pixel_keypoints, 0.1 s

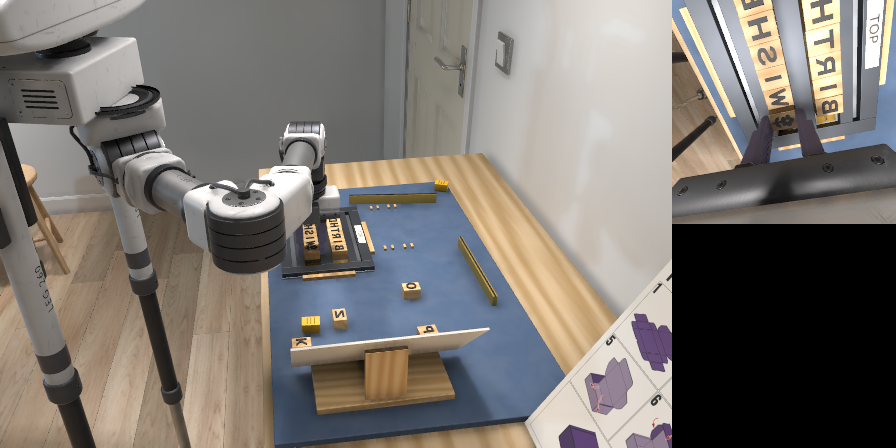R -47 46 1177, 3 86 51, 99 -8 9, 29. Base. Camera 677, -3 -86 -50

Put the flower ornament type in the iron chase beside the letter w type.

R473455504464537504486535503 B500500500
